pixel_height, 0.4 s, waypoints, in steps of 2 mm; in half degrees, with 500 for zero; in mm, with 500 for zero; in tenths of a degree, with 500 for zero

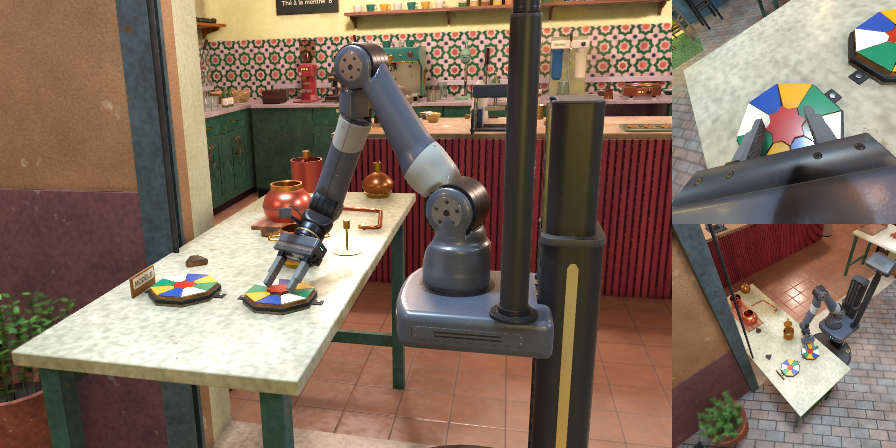R -142 497 1328, -47 63 -61, -79 0 61, 57. Base. Camera 1337, -1 26 96, 100 3 0

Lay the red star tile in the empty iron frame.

R279283419500500500510
